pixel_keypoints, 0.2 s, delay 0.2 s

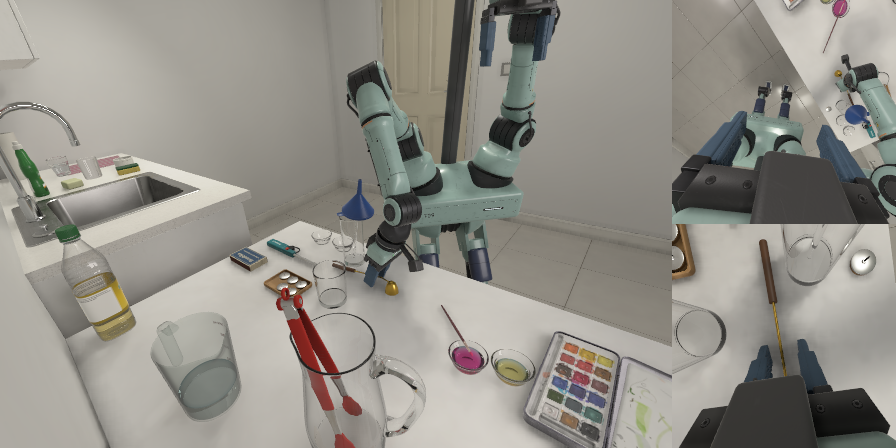R 101 135 829, -18 74 65, 68 -38 63, 36. L 345 -326 625, 10 90 43, -99 11 1, 94. Camera 1266, -10 -90 -43

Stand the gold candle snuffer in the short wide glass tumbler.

R551529501533583506543571496 L684142500
